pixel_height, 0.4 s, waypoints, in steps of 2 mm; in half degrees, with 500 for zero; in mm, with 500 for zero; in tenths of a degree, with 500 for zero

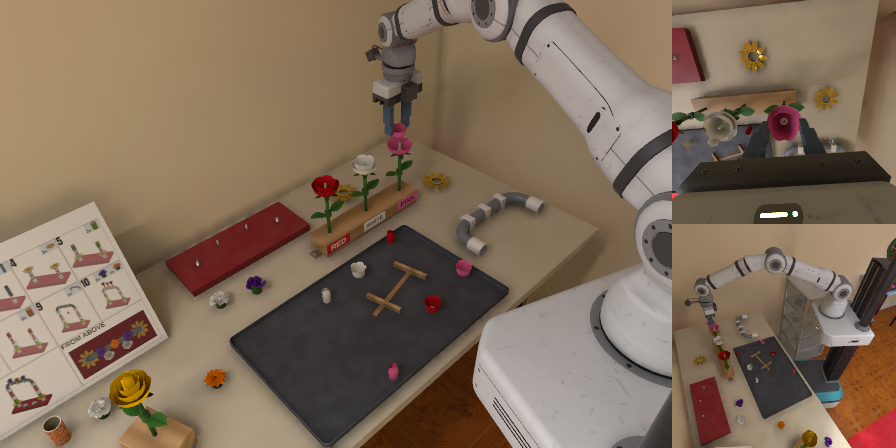R 105 615 1096, 0 100 1, 75 0 66, 42. Base. Camera 1553, -4 63 77, 100 6 0

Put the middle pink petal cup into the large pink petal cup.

R399127467500500500499 B500500500
